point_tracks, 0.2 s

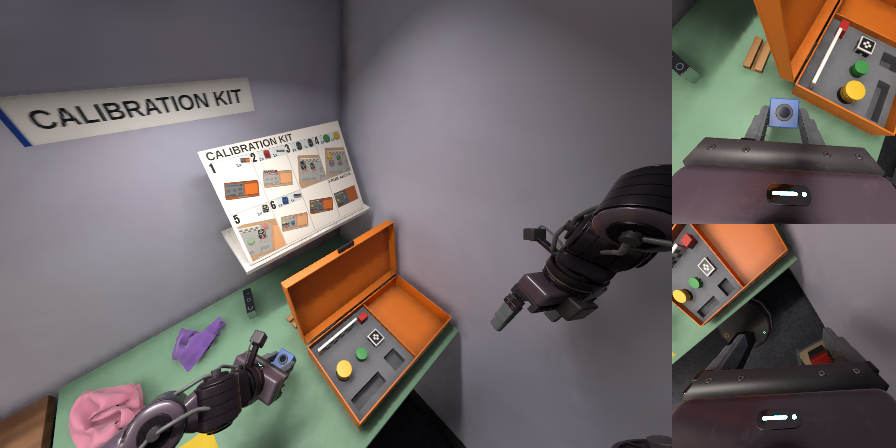R 370 184 436, 0 78 63, 99 -9 12, 110. L -137 347 564, 28 26 92, 89 28 -35, 41. Base. Head -9 39. Camera 741, 0 -78 -63
0: (564.9, 279.5, 0.361)
1: (494.9, 322.6, 0.428)
2: (554.3, 313.1, 0.443)
10: (250.5, 379.1, 0.453)
11: (290.6, 366.9, 0.553)
12: (271.0, 354.7, 0.575)
base: (0.000, 0.000, 0.000)
head: (-0.150, 0.680)

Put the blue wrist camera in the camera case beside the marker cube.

0: (565.0, 279.6, 0.361)
1: (494.9, 322.6, 0.428)
2: (554.3, 313.1, 0.444)
10: (263.8, 386.3, 0.441)
11: (301.0, 372.2, 0.542)
12: (284.2, 361.1, 0.561)
